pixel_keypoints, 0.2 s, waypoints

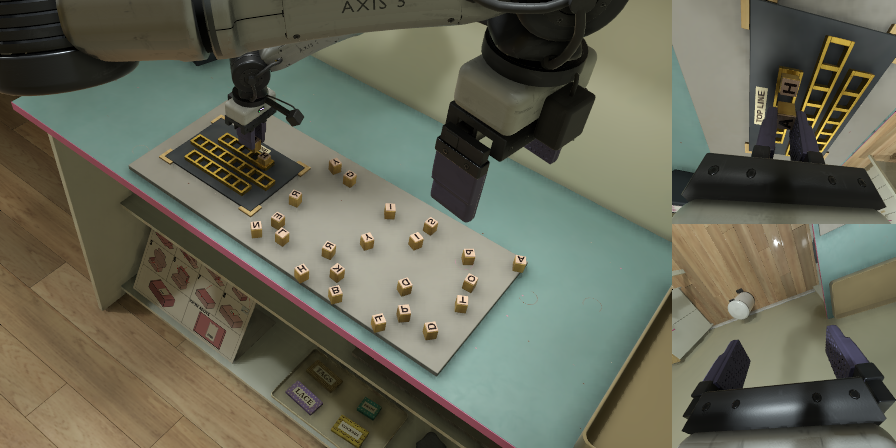R 128 -45 587, -6 67 74, 74 -46 48, 94. L -172 -177 1517, -6 68 73, -61 56 -56, 19. Base. Camera 1082, 6 -67 -74

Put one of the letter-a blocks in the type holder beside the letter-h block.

R700219500 L415306506413380510419372503
